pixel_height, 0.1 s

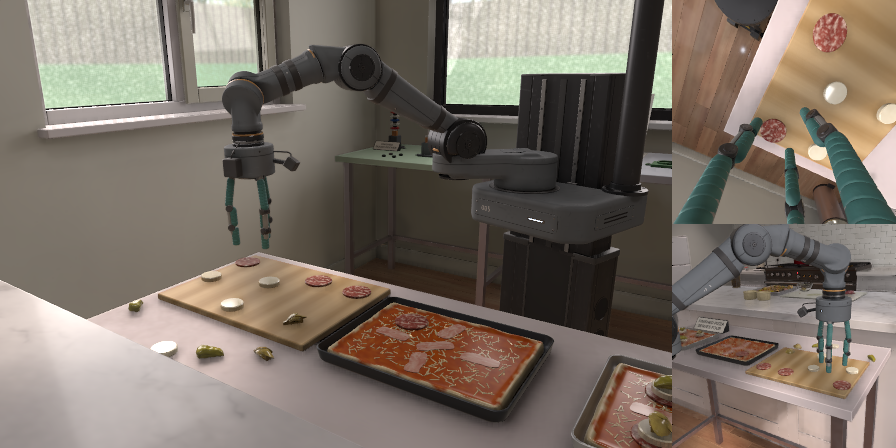R -178 341 1094, 1 100 1, 57 0 -82, 68. Base. Camera 421, -1 28 96, 100 2 0

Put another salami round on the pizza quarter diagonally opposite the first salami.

R246237074500500501500 B500500500
